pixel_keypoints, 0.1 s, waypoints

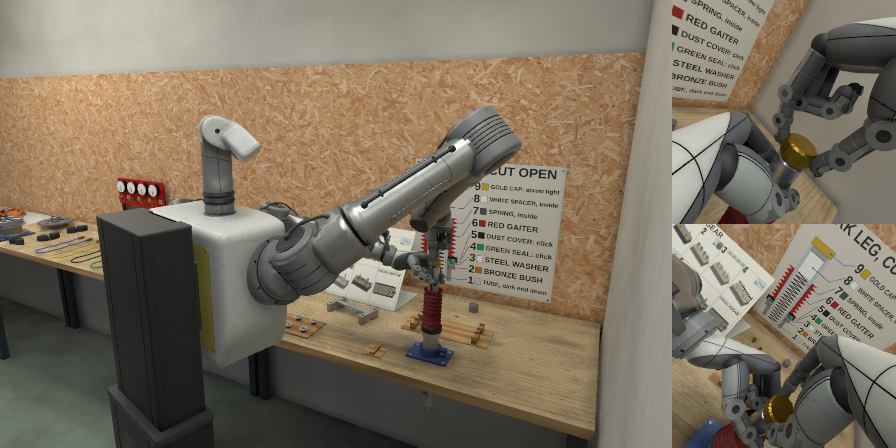R 280 101 1345, 0 97 25, 40 -23 89, 16, tips 15 27 134, 17 70 135, 7 49 68, -11 46 61. L 287 161 1344, 46 59 -66, -86 13 -49, 2, tips 16 -37 133, 18 -61 135, 7 -49 68, -11 -47 61. Base. Camera 741, 0 -97 -26

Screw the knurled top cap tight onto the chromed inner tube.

R599491499595553508600551491t504524493i502480493m500499501r500500500 L576543499598584501602583498t498494498i501507497m500500500r500500499 B500500500
